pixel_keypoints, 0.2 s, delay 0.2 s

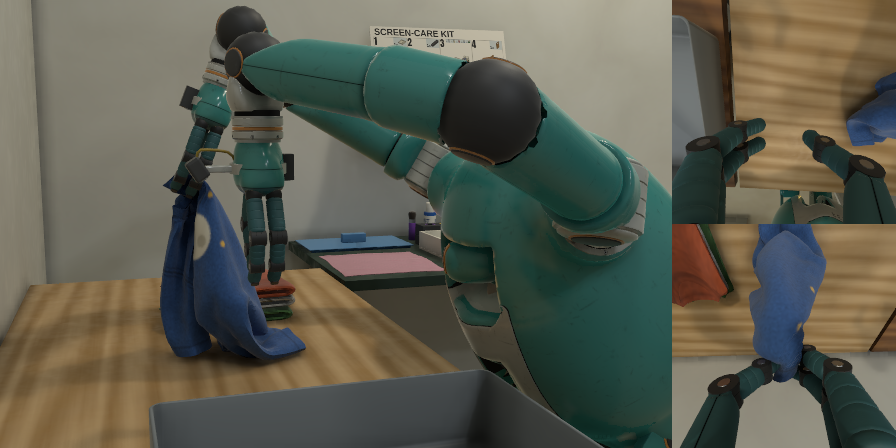R -219 -59 1079, -36 93 2, 31 14 -94, 0, tips 0 -10 146, 12 6 148, -12 6 147. L -91 50 881, 0 99 14, -31 -14 94, 40, tips 0 29 145, 12 -28 147, -12 -28 147. Base. Camera 357, 0 -99 -14

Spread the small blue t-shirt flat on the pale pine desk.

R383307501350421494353422495t500535477i500472483m500474485 L430403497420544506429564492t500509500i500491500m500492500
